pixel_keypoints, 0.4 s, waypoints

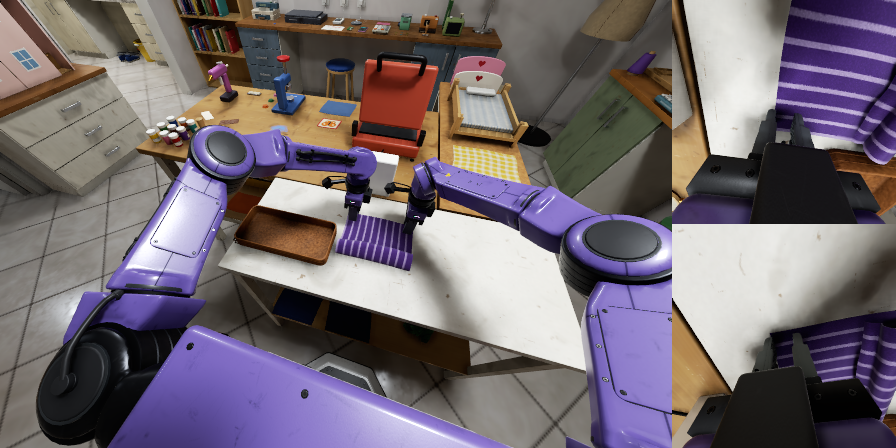R 233 8 721, 0 60 80, -28 77 -58, 25. L 60 -34 752, 0 60 80, -28 77 -58, 22. Base. Camera 595, 0 -60 -80

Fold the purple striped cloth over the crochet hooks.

R582467502571498498570510506 L520446502515492502518478502 B500500500
